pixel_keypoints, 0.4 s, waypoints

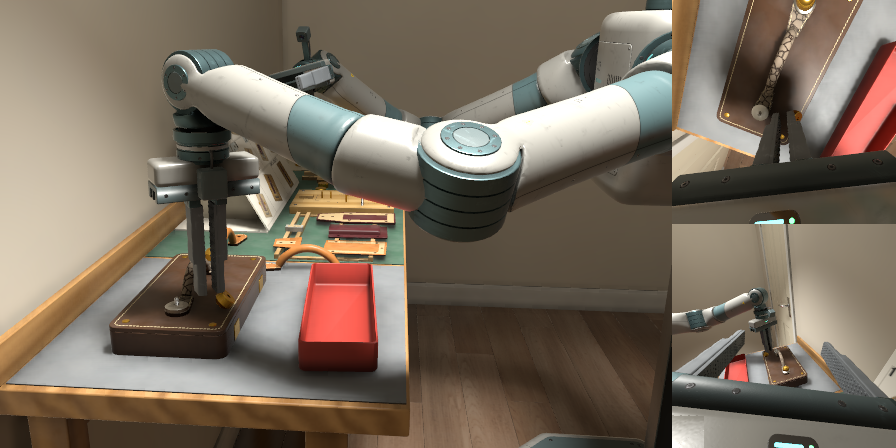R -122 -237 1180, -35 34 -87, -90 14 41, 128. L -165 77 859, -1 96 29, 89 -12 44, 12. Base. Camera 398, 0 -96 -29

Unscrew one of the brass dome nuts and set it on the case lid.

R458287500 L369428493401556505343570481 B501500500
